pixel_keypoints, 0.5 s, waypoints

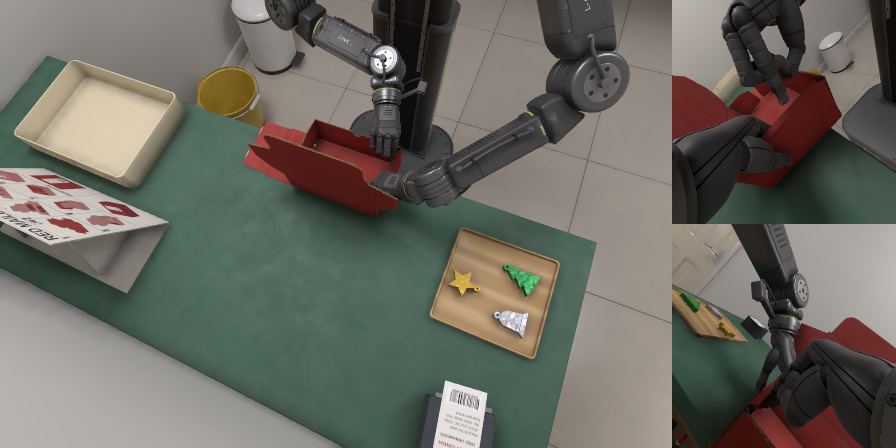R 123 -146 876, 4 81 58, -10 58 -81, 0, tips 18 37 68, 15 40 105, 5 37 62, -9 34 56, -19 33 50. L 125 -68 909, 9 35 93, 85 46 -26, 4, tips 13 -45 103, 19 -62 105, 3 -61 103, -10 -60 101, -23 -61 92. Base. Camera 869, -9 -35 -93

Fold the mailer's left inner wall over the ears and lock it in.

R557329513554403512554409512t500500500i500499500m500500500r500500500l500500501 L554418500556457501549453499t499486493i500513497m500506498r499503499l500500500 B500500500
